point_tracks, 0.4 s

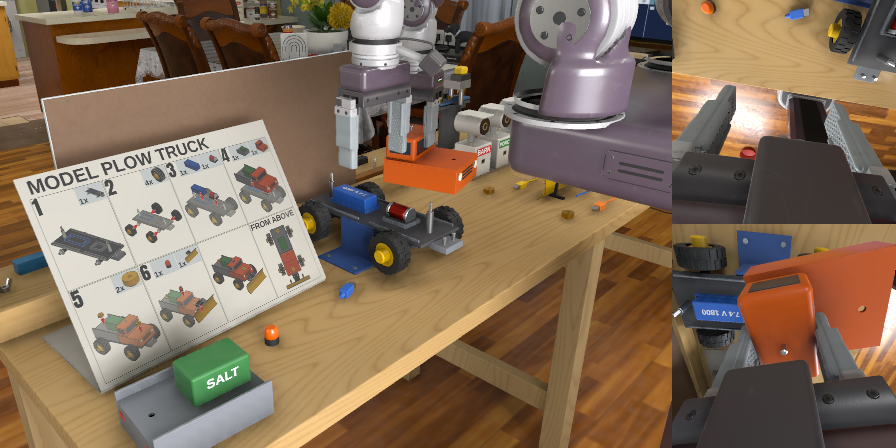R 138 -159 1115, 2 91 41, 86 19 -47, 57. L 54 -105 875, 1 91 41, 72 -29 63, 92. Base. Camera 1329, -2 -91 -40
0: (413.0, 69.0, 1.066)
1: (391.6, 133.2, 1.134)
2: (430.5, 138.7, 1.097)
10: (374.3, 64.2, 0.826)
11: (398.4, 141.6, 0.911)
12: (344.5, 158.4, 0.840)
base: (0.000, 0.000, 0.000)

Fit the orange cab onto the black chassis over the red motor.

0: (396.2, 86.4, 1.049)
1: (380.3, 149.7, 1.120)
2: (409.1, 157.6, 1.076)
10: (374.3, 64.2, 0.825)
11: (398.4, 141.7, 0.910)
12: (344.5, 158.5, 0.840)
